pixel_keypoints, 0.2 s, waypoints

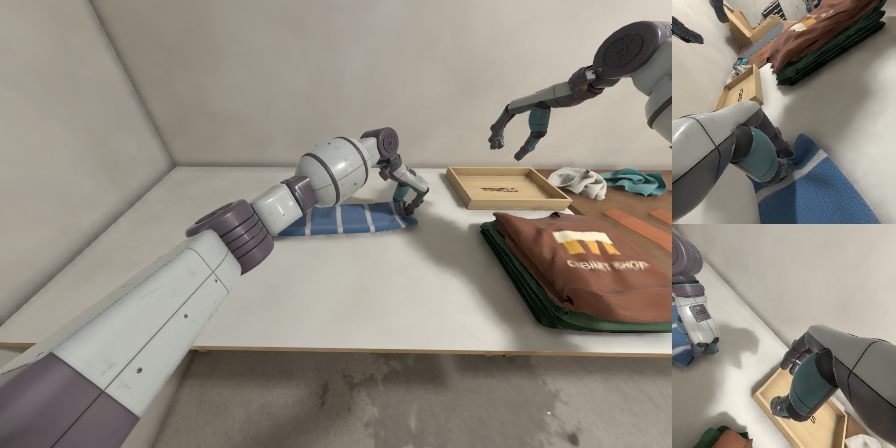R 471 -208 631, 0 74 67, -33 -63 70, 52, tips 21 22 153, 29 94 154, 6 94 155. L 233 -43 770, 0 74 67, -100 3 -4, 0, tips 22 -43 153, 30 -63 155, 6 -63 154. Base. Head 0 42. Camera 505, 0 -74 -67

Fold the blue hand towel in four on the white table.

R695313502683394497659377506t500500500i500500500m500500500 L576434502566480501571480501t503464484i497526488m501510494 B500500500 E501500
